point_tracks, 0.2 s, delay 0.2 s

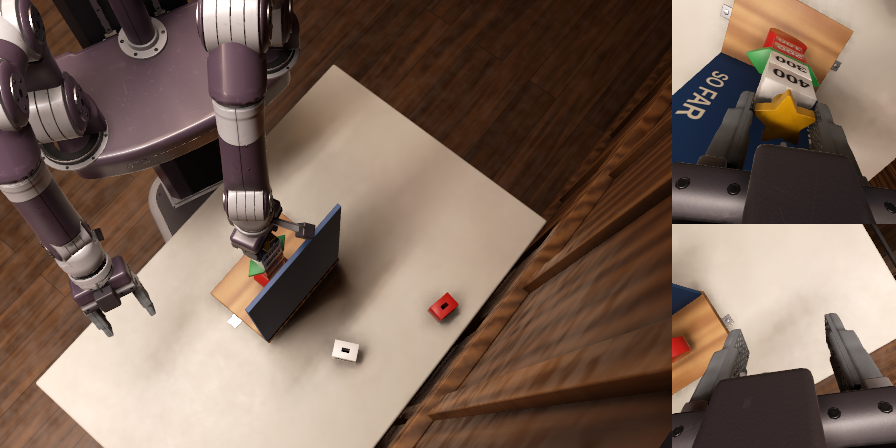R -372 166 1219, 22 66 72, -88 45 -15, 71. L -135 29 1236, -1 30 96, 43 -86 27, 52. Base. Camera 1487, 1 -30 -96
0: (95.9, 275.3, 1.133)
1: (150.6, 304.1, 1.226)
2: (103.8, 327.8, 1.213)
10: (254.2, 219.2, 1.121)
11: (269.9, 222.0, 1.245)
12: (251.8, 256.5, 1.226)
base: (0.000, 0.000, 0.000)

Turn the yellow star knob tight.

0: (96.0, 275.1, 1.133)
1: (150.6, 304.0, 1.226)
2: (103.8, 327.7, 1.213)
10: (253.5, 219.0, 1.121)
11: (272.0, 218.6, 1.247)
12: (249.5, 259.3, 1.224)
